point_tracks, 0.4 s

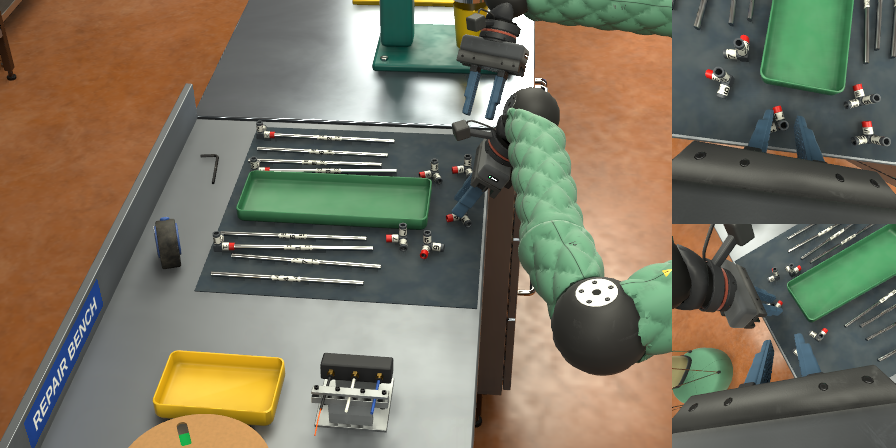R 247 -196 1862, -25 97 3, -89 -24 38, 30. L 213 -36 1832, -46 65 60, 19 -59 79, 30. Camera 1990, -5 -80 -60
0: (495.7, 41.4, 1.858)
1: (492.0, 112.2, 1.852)
2: (464.4, 106.3, 1.872)
10: (499.6, 152.8, 1.760)
11: (462.1, 193.4, 1.852)
12: (459.0, 210.3, 1.812)

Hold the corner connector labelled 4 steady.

0: (496.4, 50.4, 1.848)
1: (488.1, 121.2, 1.844)
2: (462.4, 114.3, 1.865)
10: (476.7, 138.3, 1.719)
11: (438.1, 180.6, 1.809)
12: (435.0, 196.1, 1.773)
